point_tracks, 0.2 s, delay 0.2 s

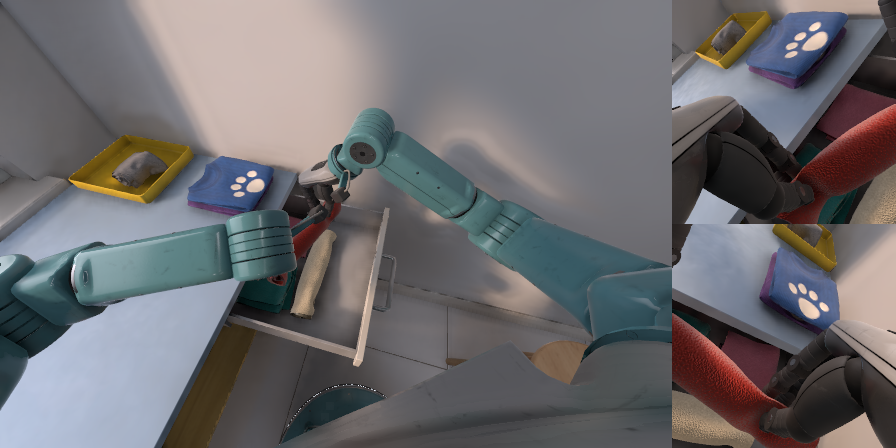R -38 -34 551, 3 66 75, -83 -40 39, 8, tips 12 27 125, 24 49 125, 5 51 127. L -126 67 479, 16 51 85, 81 42 -41, 6, tips 18 -27 125, 20 -48 125, 5 -47 125. Base. Head -20 54. Camera 1205, 0 -58 -81
0: (312.9, 163.3, 0.461)
1: (323.0, 210.5, 0.545)
2: (313.2, 205.9, 0.556)
3: (0.012, 0.027, 0.125)
4: (0.024, 0.049, 0.125)
5: (0.005, 0.051, 0.127)
10: (241.6, 226.9, 0.378)
11: (275.7, 260.3, 0.474)
12: (266.6, 254.1, 0.484)
13: (0.018, -0.027, 0.125)
14: (0.020, -0.048, 0.125)
15: (0.005, -0.047, 0.125)
base: (0.000, 0.000, 0.000)
head: (-0.351, 0.951)

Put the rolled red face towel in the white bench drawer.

0: (312.7, 163.4, 0.460)
1: (321.7, 209.9, 0.546)
2: (314.6, 206.6, 0.554)
3: (0.016, 0.047, 0.120)
4: (0.020, 0.038, 0.121)
5: (0.005, 0.042, 0.123)
10: (241.5, 226.9, 0.378)
11: (274.6, 259.6, 0.475)
12: (267.5, 254.7, 0.483)
13: (0.017, -0.044, 0.120)
14: (0.019, -0.039, 0.121)
15: (0.004, -0.043, 0.123)
base: (0.000, 0.000, -0.134)
